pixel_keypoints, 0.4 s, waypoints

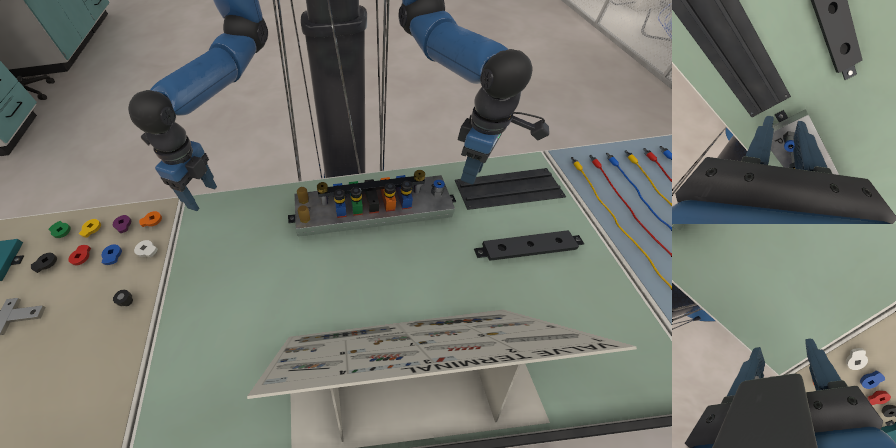R -315 -70 795, 7 59 80, -39 76 -52, 60. L 297 -115 744, 7 60 80, -55 69 -47, 31. Base. Camera 659, -7 -59 -80

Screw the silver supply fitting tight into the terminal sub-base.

R342397500375436500355473500 L680348469669440450651397494 B500500500
